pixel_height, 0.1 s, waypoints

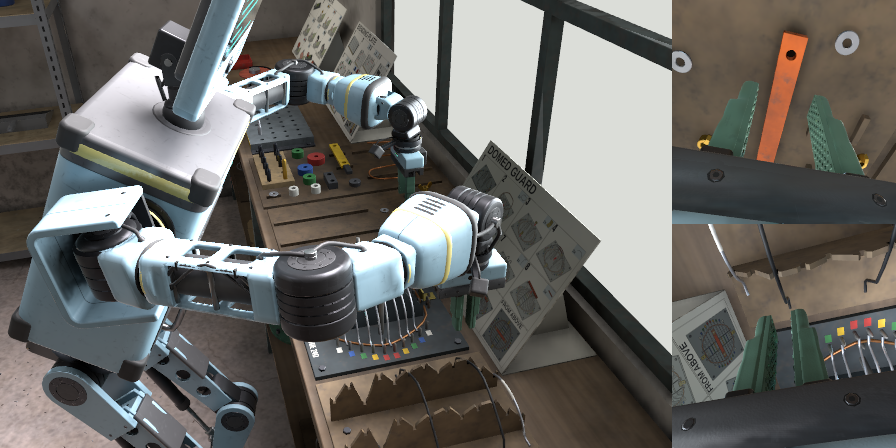R 185 723 865, 0 100 1, -97 0 -23, 13. L 142 796 1441, 0 100 0, -23 0 97, 40. Base. Camera 868, -2 52 85, 100 4 0

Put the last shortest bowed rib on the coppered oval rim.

R498345127499499500500 L405192072 B500500500
